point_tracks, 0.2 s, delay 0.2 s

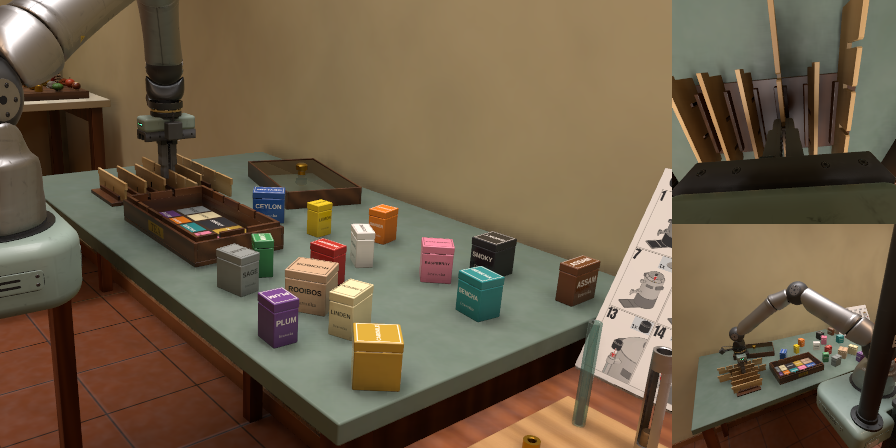R -358 -110 1502, -4 95 30, 80 -15 58, 4. Base. Camera 411, 4 -95 -31
0: (165.1, 114.9, 1.465)
1: (161.7, 171.8, 1.495)
2: (172.2, 170.6, 1.508)
base: (0.000, 0.000, 0.000)

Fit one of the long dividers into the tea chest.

0: (164.9, 108.5, 1.461)
1: (162.3, 165.6, 1.491)
2: (171.2, 164.6, 1.503)
